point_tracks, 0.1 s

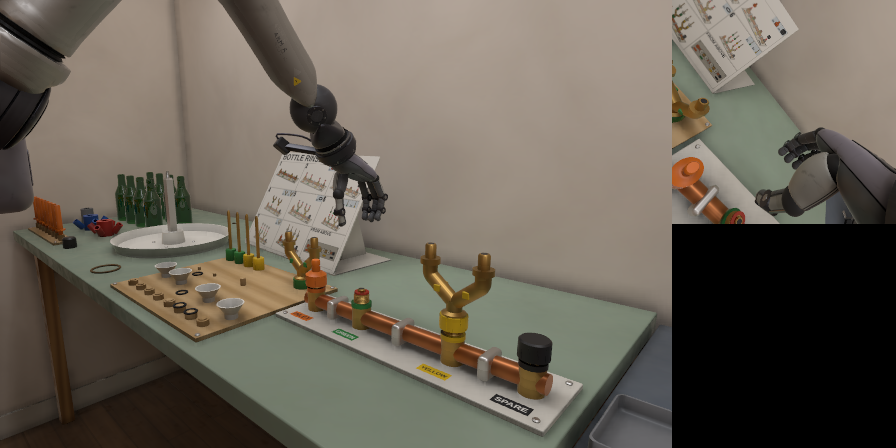R 33 -12 767, 2 98 19, 72 -15 67, 48, tips 13 9 104, 18 69 105, 4 70 105, -11 70 102. Base. Camera 318, -1 -98 -20
0: (353.1, 144.5, 0.745)
1: (339.9, 218.8, 0.744)
2: (367.7, 213.4, 0.790)
3: (0.013, 0.009, 0.104)
4: (0.018, 0.069, 0.105)
5: (0.004, 0.070, 0.105)
6: (-0.011, 0.070, 0.102)
base: (0.000, 0.000, 0.000)

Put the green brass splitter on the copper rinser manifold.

0: (329.9, 149.7, 0.799)
1: (317.1, 218.8, 0.799)
2: (344.1, 213.8, 0.845)
5: (0.003, 0.070, 0.105)
6: (-0.011, 0.071, 0.102)
